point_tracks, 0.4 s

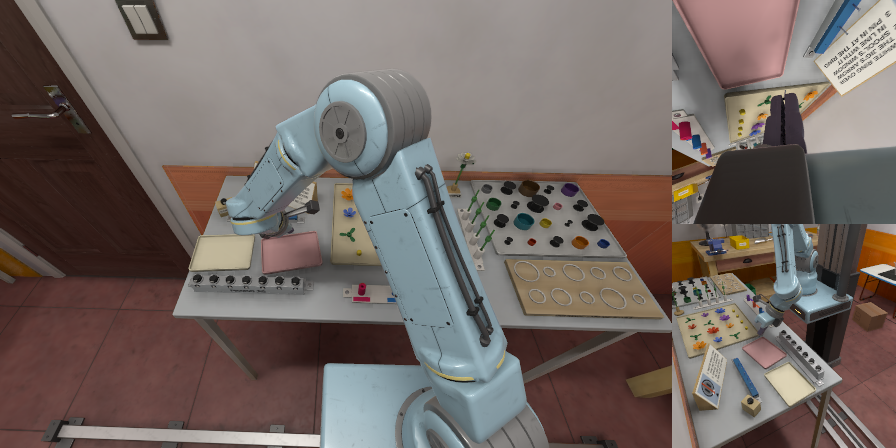R -119 10 752, 20 17 97, -52 -82 25, 2. Base. Camera 697, 0 -63 -77
0: (267.7, 218.4, 0.636)
1: (289.6, 230.7, 0.750)
2: (285.4, 223.5, 0.755)
base: (0.000, 0.000, 0.000)

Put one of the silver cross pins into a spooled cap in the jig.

0: (266.0, 285.0, 0.589)
1: (292.1, 260.4, 0.698)
2: (284.6, 256.4, 0.699)
